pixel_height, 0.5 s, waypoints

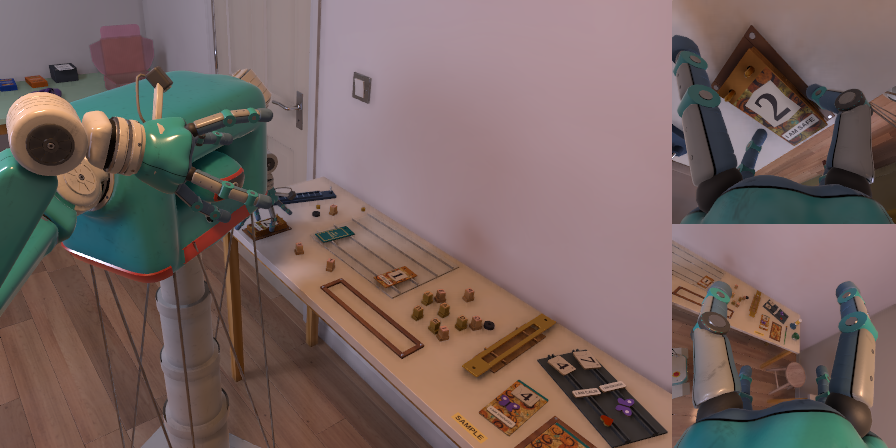R -101 278 609, 82 34 46, 44 15 -89, 126, tips 0 -73 123, 72 0 123, 0 72 123, -72 0 123. L -183 868 1495, 0 100 -1, 60 -1 -80, 66, tips 0 40 123, 94 0 111, 0 -40 123, -95 0 109. Base. Camera 898, 2 50 87, 100 -5 0

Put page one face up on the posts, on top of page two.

R241167620 L276215070500501501501t500500500i502500498m500500500r499500499 B500500500
